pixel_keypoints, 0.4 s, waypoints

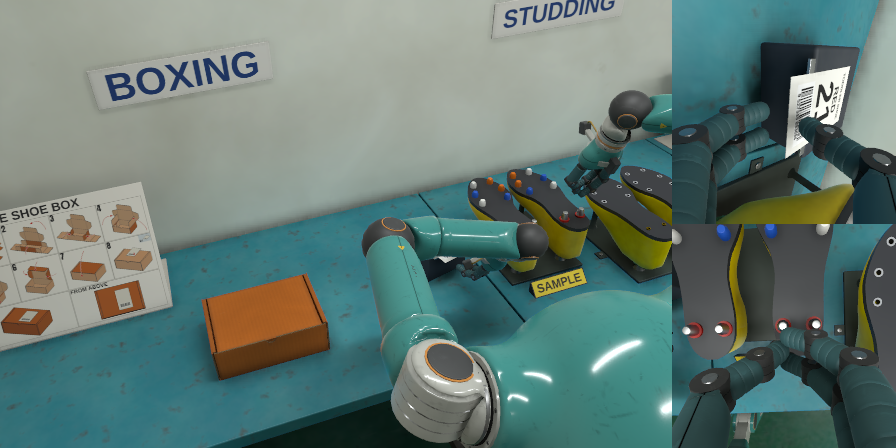R 530 -78 1259, -6 56 82, 95 -23 22, 0, tips 0 -4 145, 12 5 146, -12 4 146. L 289 77 1332, -36 18 92, -40 -92 3, 23, tips 0 21 145, 12 -20 147, -12 -20 146. Base. Camera 949, -6 -80 -59

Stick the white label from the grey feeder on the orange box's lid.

R764391500t500501499i500500500m500498500 L648530511614527510622556510t500500500i500499500m500499501 B500500500
